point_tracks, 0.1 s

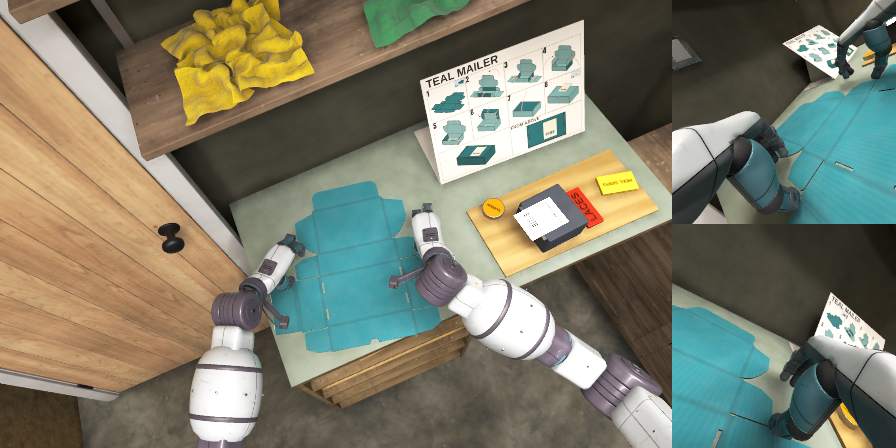R 221 30 1253, 14 12 98, -5 -99 12, 56, tips 21 20 153, 30 96 155, 6 96 154. L -110 109 1271, 23 13 96, -27 96 -6, 54, tips 23 -22 153, 30 -95 154, 6 -96 154. Base. Camera 1200, -15 -42 -90
0: (423.4, 229.8, 1.135)
1: (422.6, 249.4, 1.249)
2: (420.4, 219.9, 1.258)
3: (0.021, 0.020, 0.153)
4: (0.030, 0.096, 0.155)
5: (0.006, 0.096, 0.154)
10: (276.5, 262.7, 1.155)
11: (288.5, 278.8, 1.269)
12: (296.4, 251.3, 1.273)
13: (0.023, -0.022, 0.153)
14: (0.030, -0.095, 0.154)
15: (0.006, -0.096, 0.154)
base: (0.000, 0.000, 0.000)

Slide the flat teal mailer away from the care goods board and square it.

0: (414.1, 245.7, 1.127)
1: (414.2, 265.4, 1.239)
2: (411.6, 232.8, 1.250)
3: (0.023, 0.012, 0.154)
4: (0.030, 0.097, 0.155)
10: (266.4, 280.1, 1.144)
11: (279.5, 296.1, 1.257)
12: (287.9, 265.2, 1.262)
13: (0.021, -0.014, 0.153)
14: (0.030, -0.095, 0.155)
